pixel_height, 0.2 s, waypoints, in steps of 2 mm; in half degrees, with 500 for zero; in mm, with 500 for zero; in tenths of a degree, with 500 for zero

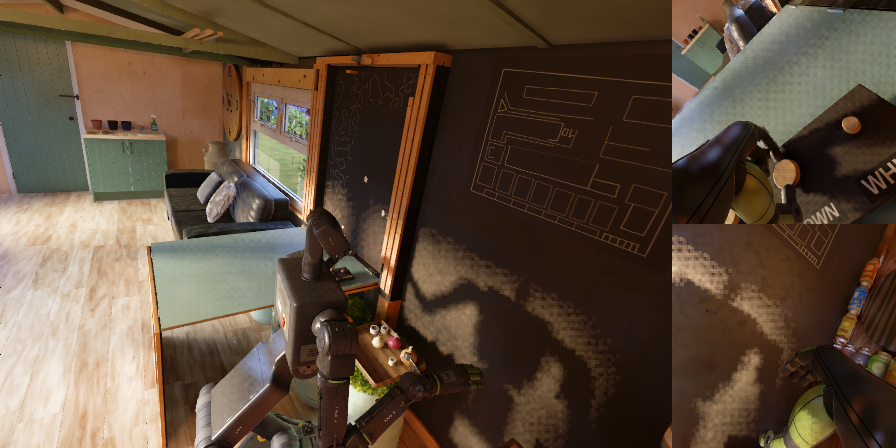R 519 831 841, 70 63 32, 66 -75 3, 70, tips 15 4 124, 21 89 125, 4 90 125, -12 90 122, -28 92 108. L 63 995 1722, -2 100 -1, 47 0 -88, 18, tips 17 -23 108, 17 -67 108, 6 -45 63, -10 -43 56, -22 -42 51. Base. Camera 1761, 4 37 93, 99 -11 0

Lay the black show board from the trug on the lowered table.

R465380465500500500499t500499500i500500500m500499501r500500500l500500500 L326274378501499500485t501485493i503516492m500500500r500500500l500500500
